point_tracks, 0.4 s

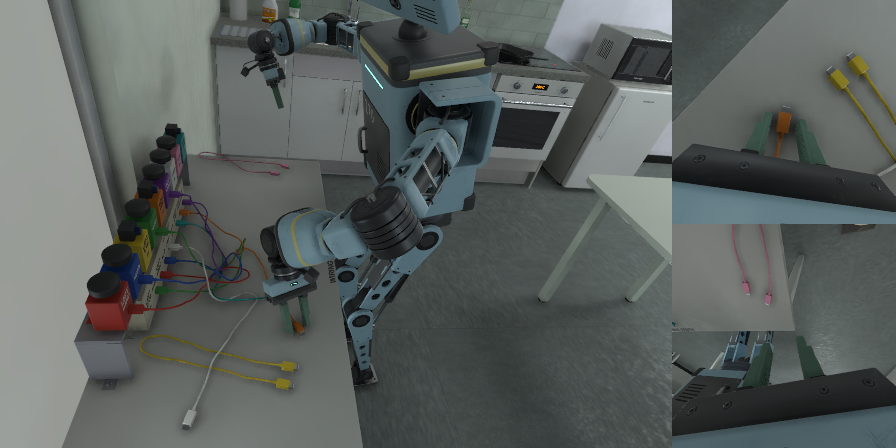R -199 -426 1461, 25 87 43, -17 -39 90, 34. L -89 233 958, 16 96 22, -83 25 -49, 34. Base. Camera 798, 13 -78 -62
0: (268.2, 68.2, 1.410)
1: (279.4, 104.0, 1.436)
2: (278.7, 102.0, 1.485)
10: (287.2, 274.8, 0.932)
11: (286.4, 327.3, 0.945)
12: (306.8, 318.7, 0.972)
base: (0.000, 0.000, 0.000)

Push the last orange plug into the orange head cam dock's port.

0: (268.1, 68.3, 1.410)
1: (279.3, 104.1, 1.436)
2: (278.6, 102.1, 1.485)
10: (287.2, 275.5, 0.933)
11: (292.9, 325.1, 0.955)
12: (300.4, 321.9, 0.965)
